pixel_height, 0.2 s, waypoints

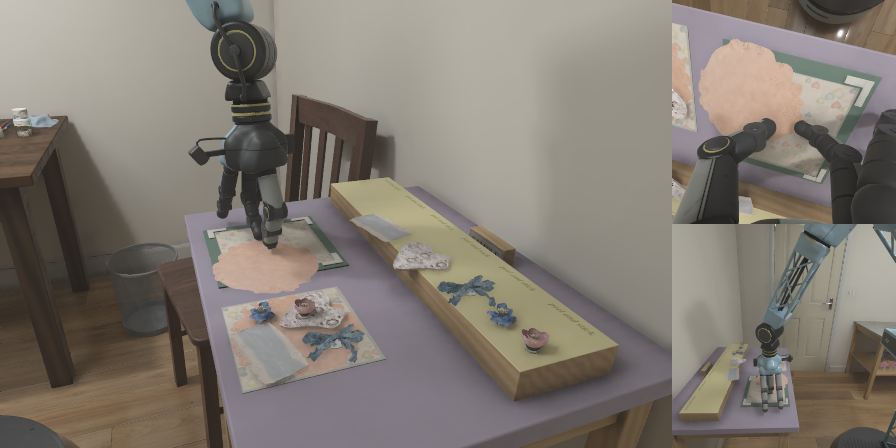R -114 341 716, 7 99 -12, -50 14 86, 24, tips 0 -23 176, 30 123 159, 0 25 179, -30 125 157. Base. Camera 373, 0 42 91, 100 -1 0

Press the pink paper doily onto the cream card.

R263230031501500500501t500500500i500503498m500500500r500500500 B500500500
